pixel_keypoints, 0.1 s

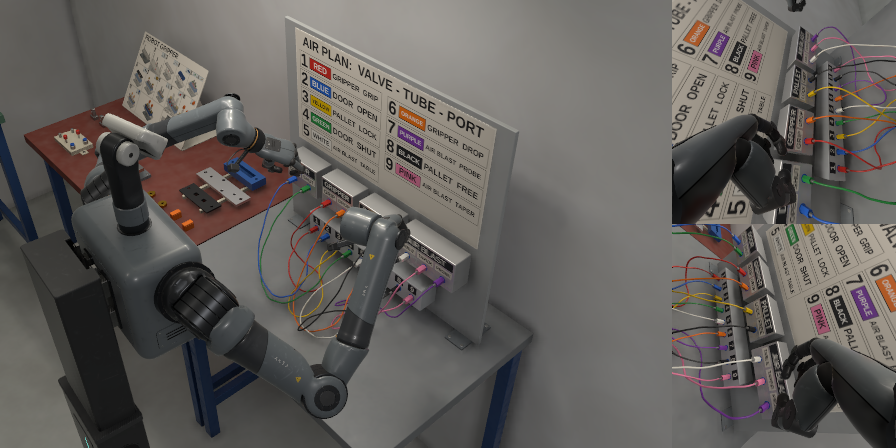R 143 65 1735, 46 67 58, 17 -71 69, 9, tips 17 29 108, 26 64 109, 6 44 75, -13 40 67. L -131 -139 1989, 13 41 90, -99 0 14, 9, tips 17 -29 107, 25 -64 109, 6 -44 75, -13 -40 67. Base. Camera 1485, 0 -77 -63

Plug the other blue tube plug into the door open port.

R537488500559545501560535498t500500500i500500500m500500500r500500500 L441387501446421501454421501t500501500i500500500m500500500r500500500
